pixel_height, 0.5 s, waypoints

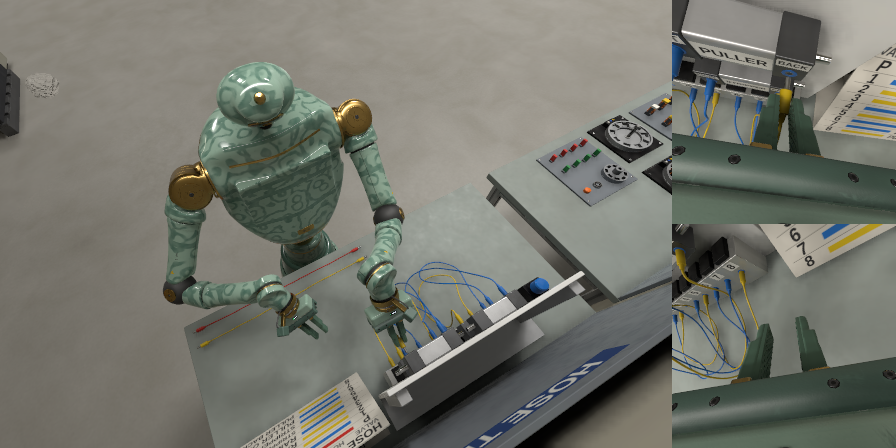R -111 963 188, 59 71 -38, -79 43 -43, 26. L 108 850 145, 28 79 -55, -89 0 -45, 12. Base. Camera 1132, -6 86 50, 100 6 0

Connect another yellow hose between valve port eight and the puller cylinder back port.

R319330169 L404347283500500500488 B500500500
